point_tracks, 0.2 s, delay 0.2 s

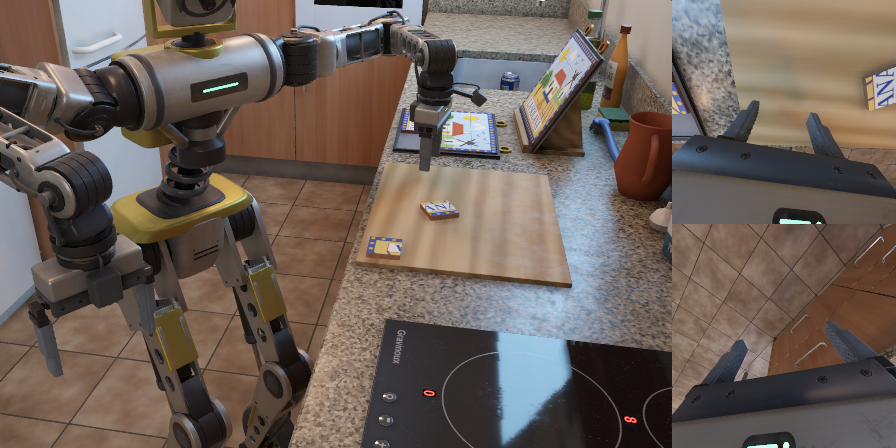R -281 142 817, -1 88 47, 72 -32 62, 110. L 192 -135 1381, 0 87 49, -38 45 -81, 67. Base. Camera 584, 1 -88 -47
0: (86.3, 255.4, 0.760)
1: (49.3, 365.1, 0.776)
2: (150.0, 319.3, 0.857)
10: (433.5, 100.4, 1.322)
11: (423.1, 165.0, 1.346)
12: (434.7, 149.2, 1.416)
base: (0.000, 0.000, 0.000)

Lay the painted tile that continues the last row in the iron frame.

0: (86.1, 255.7, 0.760)
1: (49.2, 365.3, 0.776)
2: (149.9, 319.4, 0.857)
10: (441.5, 124.4, 1.227)
11: (441.8, 194.4, 1.246)
12: (431.0, 175.0, 1.322)
